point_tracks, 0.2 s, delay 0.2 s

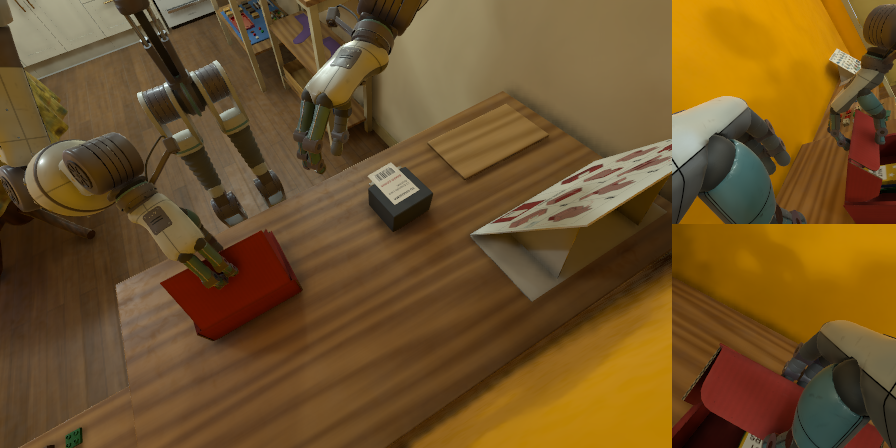R -230 71 605, 34 52 78, 52 59 -62, 54, tips 22 21 153, 30 96 154, 6 96 155. L -18 -122 515, -11 79 60, 51 -48 72, 55, tips 21 -20 153, 30 -96 155, 6 -96 155. Base. Camera 688, -11 -51 -85
0: (174.7, 227.6, 0.511)
1: (214.7, 246.6, 0.628)
2: (225.3, 271.1, 0.582)
3: (0.022, 0.021, 0.153)
4: (0.030, 0.096, 0.154)
5: (0.006, 0.096, 0.155)
10: (331.6, 74.9, 0.443)
11: (335.6, 145.0, 0.542)
12: (311.9, 158.6, 0.488)
13: (0.021, -0.020, 0.153)
14: (0.030, -0.096, 0.155)
15: (0.006, -0.096, 0.155)
base: (0.000, 0.000, 0.000)

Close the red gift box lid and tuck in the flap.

0: (182.2, 225.8, 0.564)
1: (222.7, 253.8, 0.663)
2: (227.9, 268.0, 0.622)
3: (0.022, 0.029, 0.153)
4: (0.029, 0.093, 0.154)
5: (0.006, 0.094, 0.155)
10: (331.5, 74.5, 0.442)
11: (335.5, 144.9, 0.541)
12: (311.9, 158.4, 0.487)
13: (0.021, -0.019, 0.154)
